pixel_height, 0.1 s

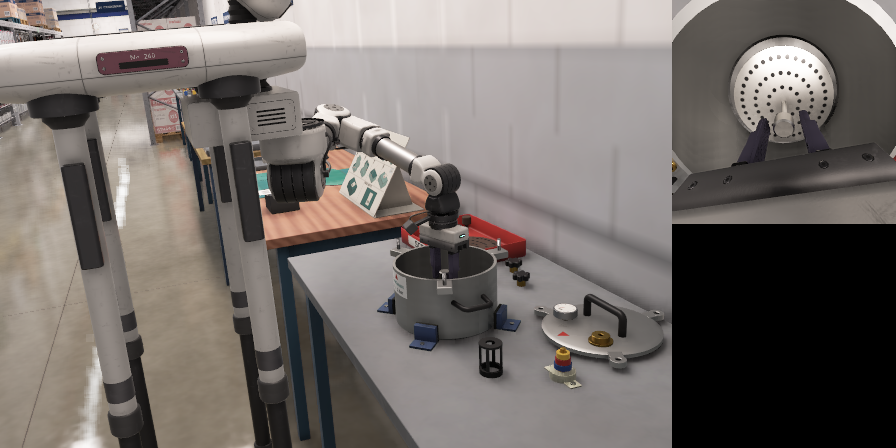R 201 556 1363, 0 100 0, -59 0 81, 42. Base. Camera 660, -3 29 96, 100 9 0

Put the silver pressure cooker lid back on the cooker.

R444271111 B500500500
